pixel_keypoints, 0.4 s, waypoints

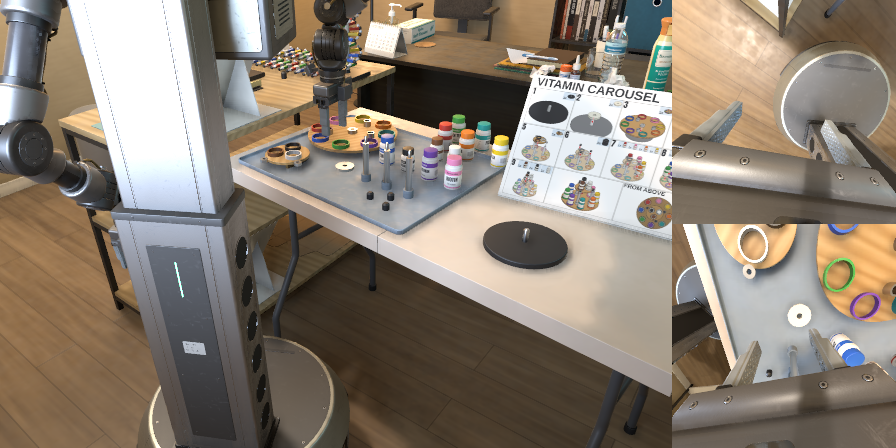R -4 -254 1432, 3 86 51, 56 -44 70, 67. L -481 106 1392, 7 81 58, 95 12 -28, 110. Base. Camera 1373, -3 -86 -51

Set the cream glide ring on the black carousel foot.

R507342554493410563522399542 L297504500 B500500500
